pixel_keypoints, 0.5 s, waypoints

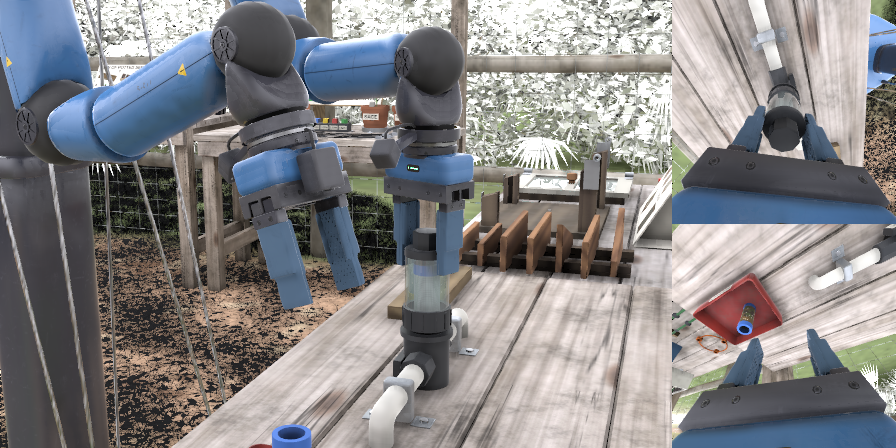R -12 54 761, 28 96 -1, 63 -17 75, 62. L 105 39 983, 1 98 22, -67 -15 73, 51. Base. Camera 402, -1 -98 -21

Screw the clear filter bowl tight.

R449396500 L591396500576542498604558502 B500500500
